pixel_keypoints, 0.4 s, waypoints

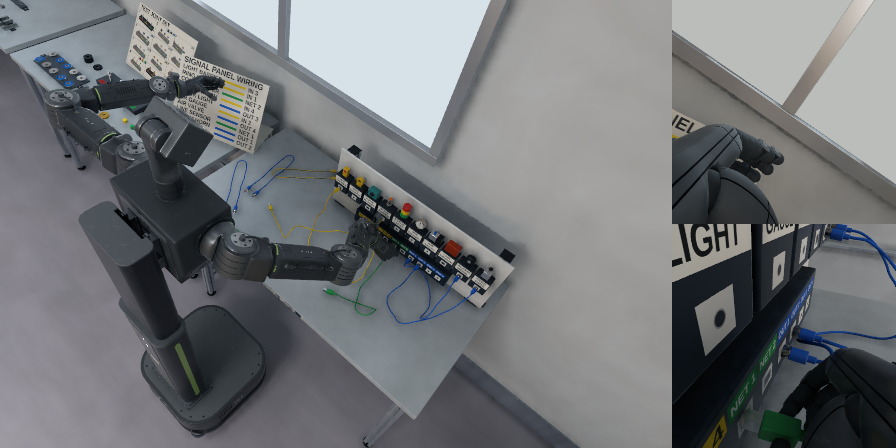R 204 99 1643, 22 15 96, 73 63 -27, 4, tips 11 26 91, 15 46 93, 6 38 52, -8 36 47, -18 35 43. L -421 -478 1557, 92 32 23, -12 78 -61, 81, tips 13 10 103, 18 -89 104, 3 -90 105, -11 -90 102, -24 -88 86. Base. Camera 1390, 13 -60 -79

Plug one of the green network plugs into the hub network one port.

R549530501551533500553536502t505522487i505478482m500500501r500500500l501499501 L349279501378312500386287501t500500500 B500500500
